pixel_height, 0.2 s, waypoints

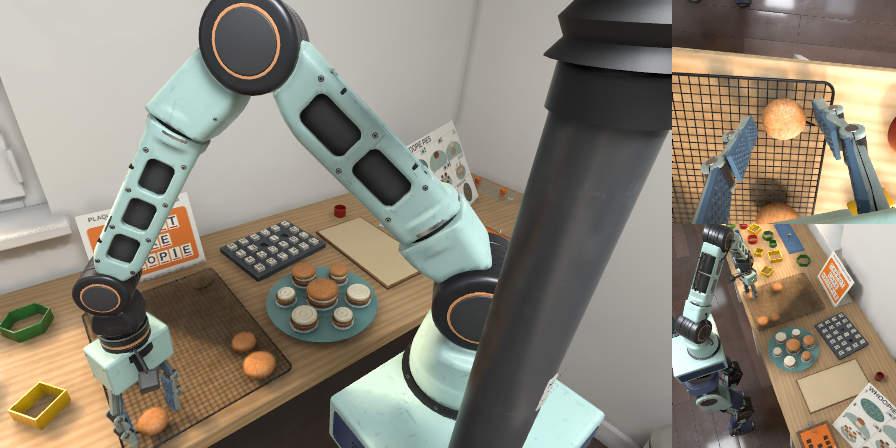R -286 609 402, -1 100 0, -55 -1 -83, 66. Base. Camera 647, 2 50 86, 100 -3 0

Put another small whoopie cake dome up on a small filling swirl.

R150414040500500500471 B500500500
